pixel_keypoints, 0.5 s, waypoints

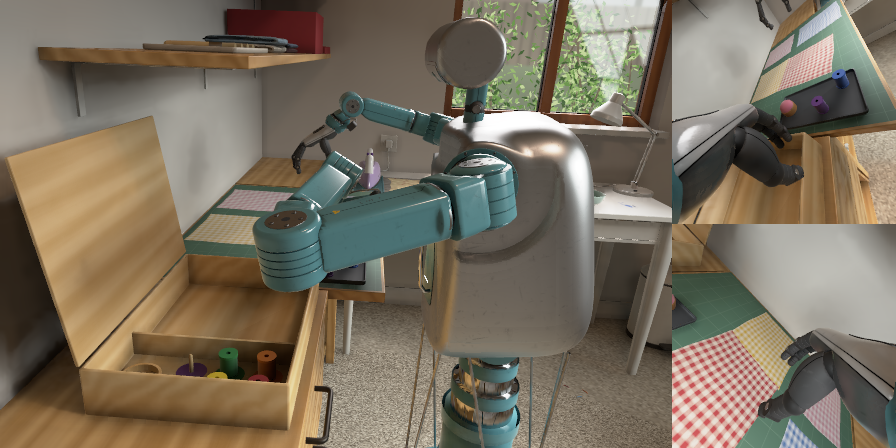R -67 -163 1517, -4 94 33, -100 -3 -4, 73, tips 15 3 125, 21 91 125, 4 91 125. L -41 61 1079, -4 95 32, 51 30 -81, 40, tips 15 -19 125, 24 -74 126, 6 -74 125. Base. Camera 532, 4 -95 -32

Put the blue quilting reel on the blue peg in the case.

R478358500491419500463417500t500501500i500500500m500500500 L516446638520523633508510634t500501500i500499500m500500500 B500500500
